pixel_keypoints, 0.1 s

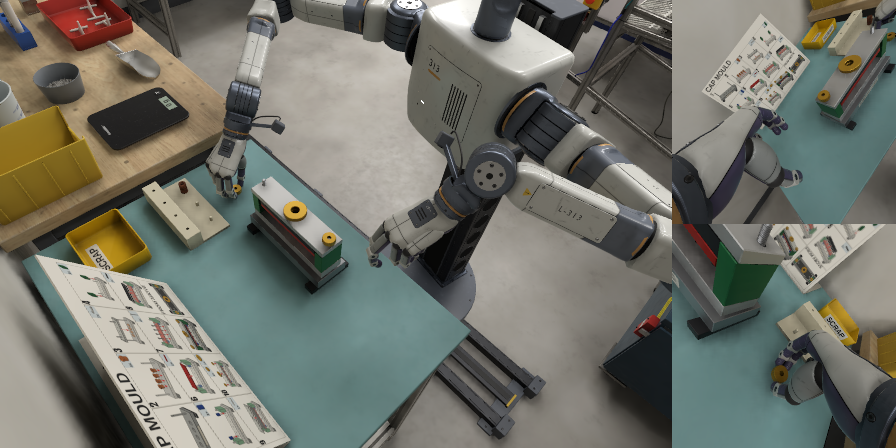R -252 -87 1115, -5 61 79, -42 70 -57, 24, tips 15 24 125, 24 63 126, 6 62 126, -10 40 66, -21 39 59. L 110 50 786, -5 61 79, 95 -21 22, 68, tips 15 -5 125, 24 -88 125, 7 -88 125, -10 -40 66, -21 -39 60. Base. Camera 1709, 5 -61 -79

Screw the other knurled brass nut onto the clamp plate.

R392394500402441496396452504t501510498i499493499m500498498r500500499l501500500 L574477500585533501537550499t500500500i500500500m500500500r500500500l500500500 B500500500
